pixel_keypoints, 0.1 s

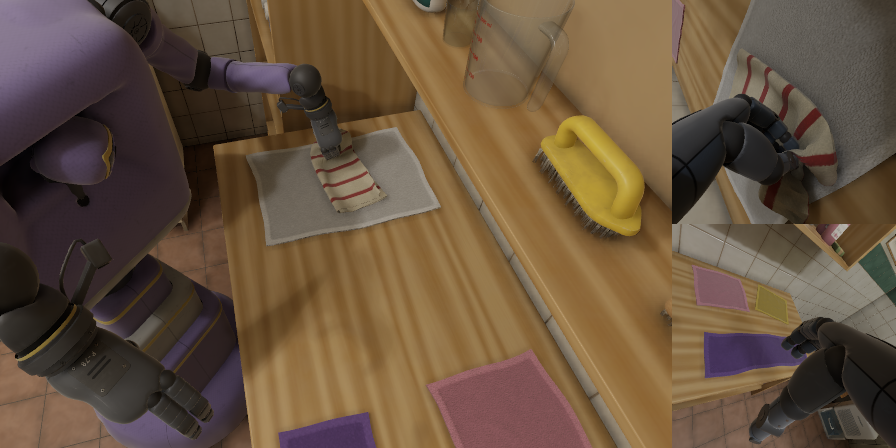R -187 183 471, 0 60 80, 86 40 -31, 83, tips 17 -11 104, 26 92 107, 7 92 107. L -14 -197 1129, 22 13 97, -32 -93 20, 0, tips 16 -31 105, 26 -44 106, 7 -44 106. Camera 821, 0 -61 -80

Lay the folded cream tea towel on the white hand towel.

R281691500 L482364513492381512495391513t506464480i500522484m500513493
